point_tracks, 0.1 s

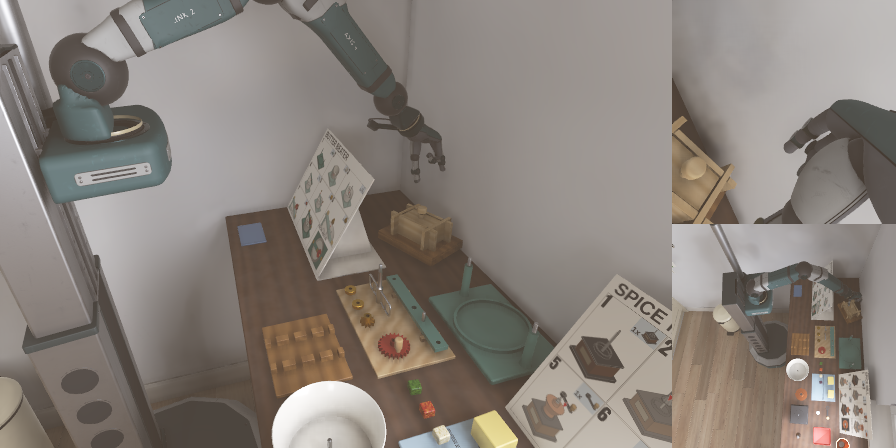R 240 -134 1096, 19 92 36, 79 -36 50, 55, tips 15 -1 124, 15 94 125, 6 44 74. Base. Camera 1456, -2 -87 -50
0: (423.6, 124.1, 1.053)
1: (418.8, 175.2, 1.078)
2: (438.6, 166.6, 1.115)
3: (0.015, -0.001, 0.124)
4: (0.015, 0.094, 0.125)
5: (0.006, 0.044, 0.074)
base: (0.000, 0.000, 0.000)

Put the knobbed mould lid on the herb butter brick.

0: (426.3, 116.3, 1.034)
1: (420.5, 168.5, 1.058)
2: (441.0, 160.4, 1.095)
3: (0.015, -0.001, 0.125)
